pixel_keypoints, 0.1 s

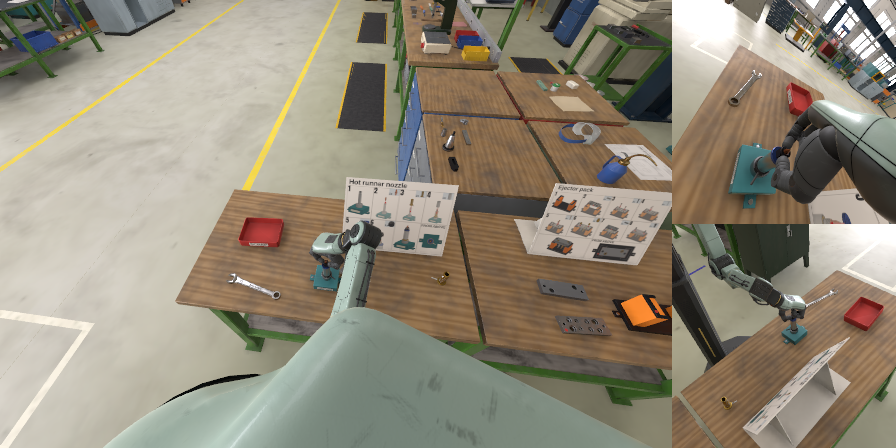R -35 139 912, 0 61 79, -87 -38 30, 5, tips 22 38 128, 24 70 131, 8 54 76, -13 51 67. Base. Head -62 52. Camera 926, 0 -62 -79

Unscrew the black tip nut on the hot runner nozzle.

R487529502490557505486556497t500506498i501492497m500500500r500500501 B500500500
